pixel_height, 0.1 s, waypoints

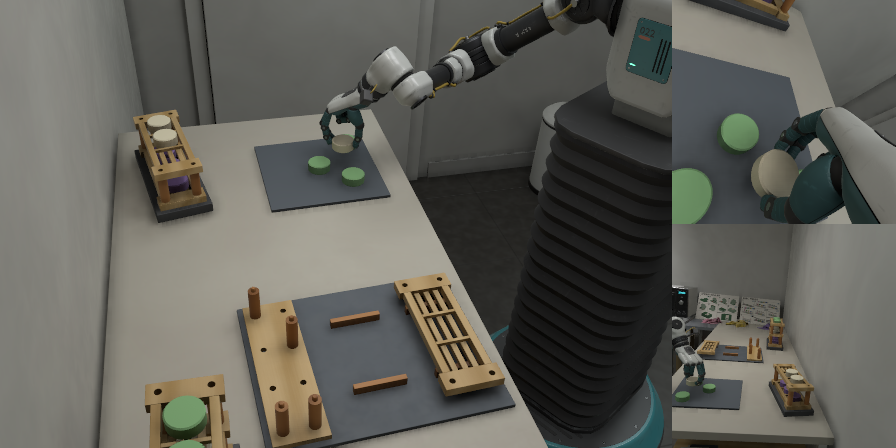R 24 845 1416, 0 100 0, -92 0 38, 45, tips 15 15 124, 24 75 126, 7 75 125, -9 41 58, -21 40 52. Base. Camera 912, 1 61 79, 100 -1 0

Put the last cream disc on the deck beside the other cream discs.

R317117105500491501486t501517497i499492498m500492497r500500499l500500500 B500501500
